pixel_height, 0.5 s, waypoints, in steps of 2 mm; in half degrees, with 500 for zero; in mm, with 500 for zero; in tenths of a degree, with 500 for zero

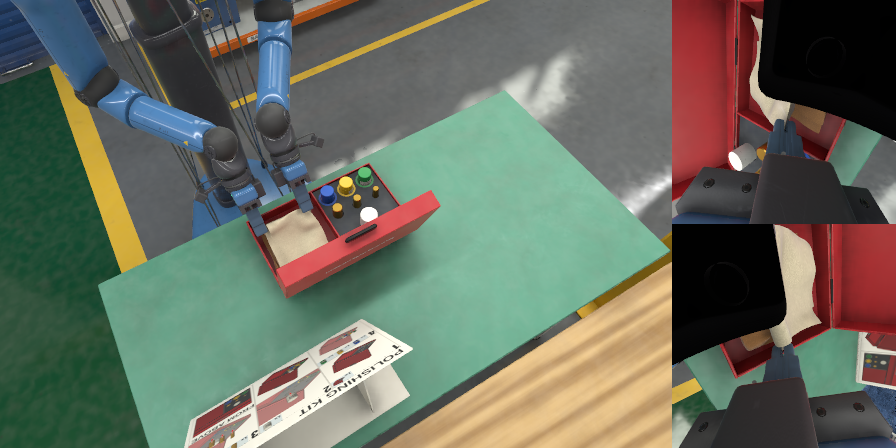R -216 951 514, 27 84 -47, 41 -54 -74, 3. L -109 950 577, 26 84 -47, -41 54 73, 2. Base. Camera 1843, -3 88 48, 100 4 0

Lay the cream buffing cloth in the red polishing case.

R257226435497500499519 L302204436497500498520 B500500500
